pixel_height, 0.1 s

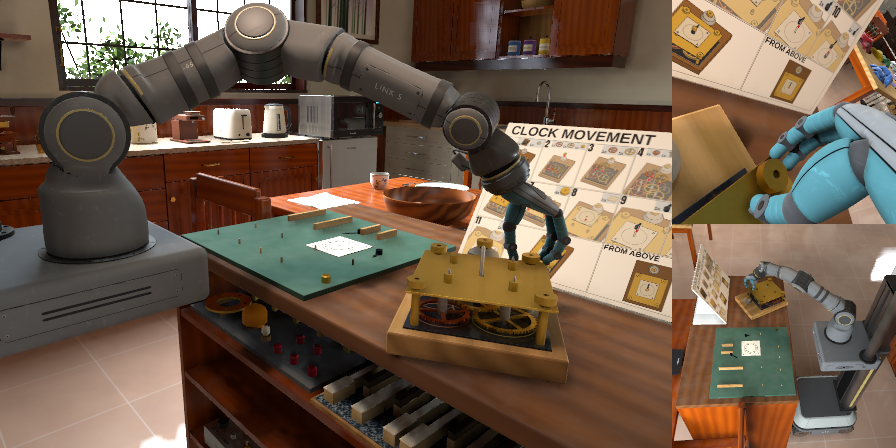R 284 225 679, -1 100 0, 100 1 0, 32, tips 13 17 104, 20 61 105, 5 61 105. Base. Camera 323, 0 26 97, 100 -1 0

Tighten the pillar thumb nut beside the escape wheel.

R530253100500467499499t500500500i500500500 B500500500
